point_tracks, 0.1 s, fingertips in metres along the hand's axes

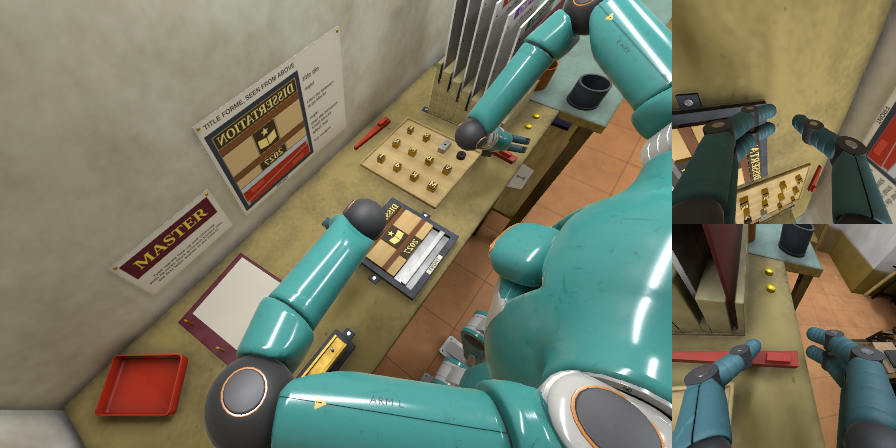R 498 -236 891, 75 -10 65, 63 40 -67, 50, tips 0 -34 146, 12 33 147, -12 33 147. L 9 37 736, -16 19 97, -74 -67 1, 17, tips 0 18 145, 12 -16 147, -12 -17 147. Base. Camera 740, -8 -52 -85
0: (490.2, 137.8, 0.813)
1: (496.3, 138.3, 0.915)
2: (520.7, 143.7, 0.868)
3 thumb: (0.000, -0.034, 0.146)
4 index: (0.012, 0.033, 0.147)
5 middle: (-0.012, 0.033, 0.147)
10: (349.1, 230.5, 0.619)
11: (333.1, 233.5, 0.736)
12: (344.7, 244.1, 0.735)
13 thumb: (0.000, 0.018, 0.145)
14 index: (0.012, -0.016, 0.147)
15 middle: (-0.012, -0.017, 0.147)
base: (0.000, 0.000, 0.000)

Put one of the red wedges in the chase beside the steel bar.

0: (490.6, 137.2, 0.812)
1: (496.8, 138.1, 0.913)
2: (520.3, 143.9, 0.868)
3 thumb: (0.000, -0.032, 0.146)
4 index: (0.012, 0.031, 0.147)
5 middle: (-0.012, 0.030, 0.147)
10: (349.3, 230.6, 0.619)
11: (333.3, 233.6, 0.736)
12: (344.9, 244.2, 0.735)
13 thumb: (0.000, 0.018, 0.146)
14 index: (0.012, -0.016, 0.146)
